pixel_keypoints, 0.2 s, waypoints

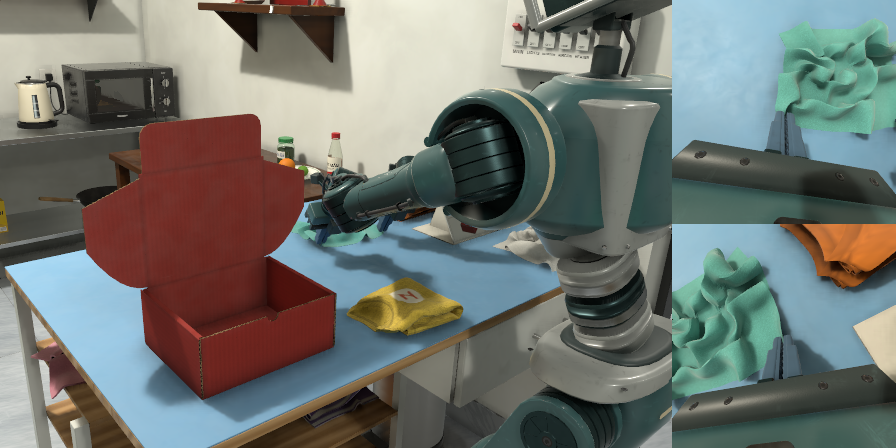R 123 5 1628, -25 62 74, 91 -10 39, 2. L -36 34 1513, -27 59 76, 91 -11 40, 2. Base. Camera 570, 3 -94 -33

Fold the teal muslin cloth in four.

R563441488546487490551486488 L499459485488504485483505487 B500500500
